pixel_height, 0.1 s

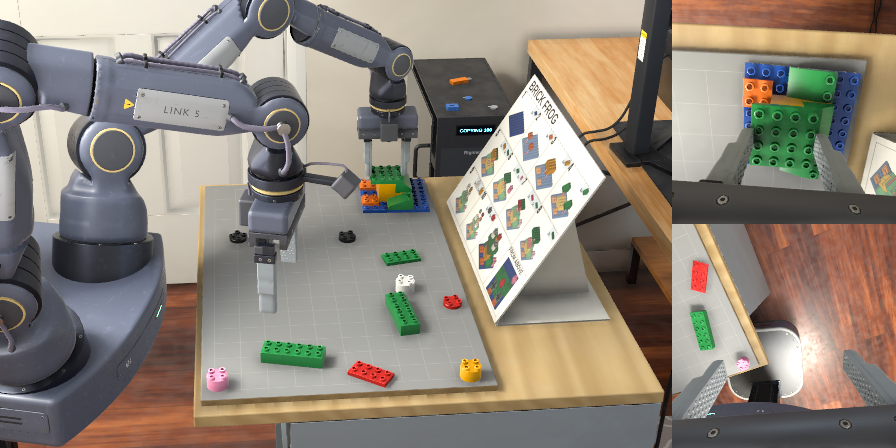R -66 744 1192, 0 100 0, -17 0 -99, 110. L 103 956 1927, 1 100 1, 100 -1 5, 57. Base. Camera 1031, 0 49 87, 100 -1 0

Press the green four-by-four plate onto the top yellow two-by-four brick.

R279275287500500500500 L385170070499500501515 B500500500
